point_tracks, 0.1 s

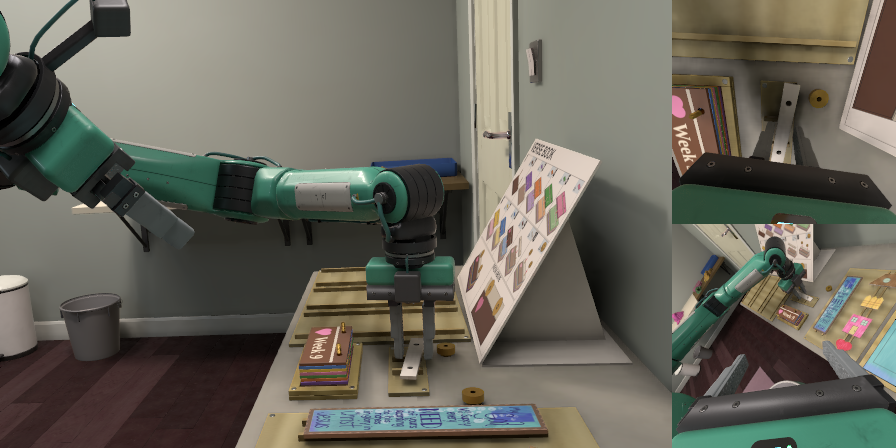R -169 -23 569, 38 44 82, 66 49 -57, 110. L 104 166 879, 6 98 19, 97 -2 -22, 28. Camera 354, -6 -98 -18
0: (35.0, 117.6, 0.471)
1: (104.5, 163.4, 0.606)
2: (178.6, 234.6, 0.532)
10: (409.1, 259.8, 0.857)
11: (430.8, 347.7, 0.874)
12: (395.0, 346.8, 0.885)

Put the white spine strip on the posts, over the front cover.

0: (34.7, 117.7, 0.471)
1: (104.3, 163.4, 0.606)
2: (178.4, 234.6, 0.532)
10: (408.6, 262.0, 0.858)
11: (430.4, 349.7, 0.875)
12: (394.7, 348.9, 0.886)
